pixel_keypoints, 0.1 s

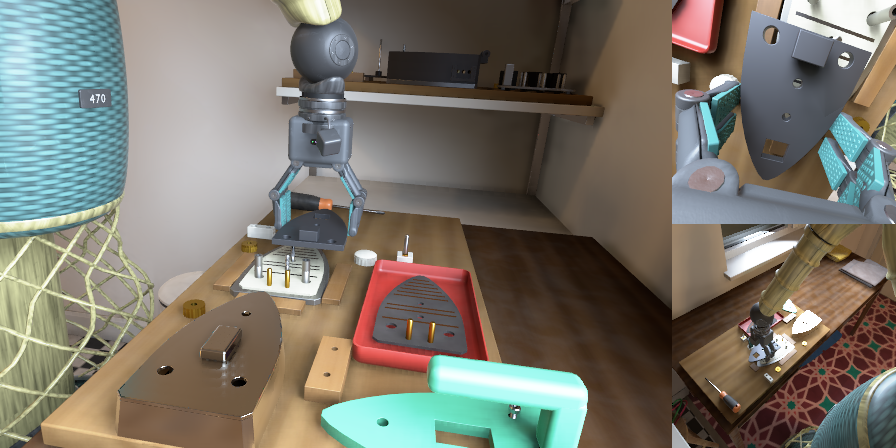R -26 -4 671, -5 95 31, -99 -9 11, 90. Camera 280, 5 -95 -31

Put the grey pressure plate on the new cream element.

R466365452500502454428493452
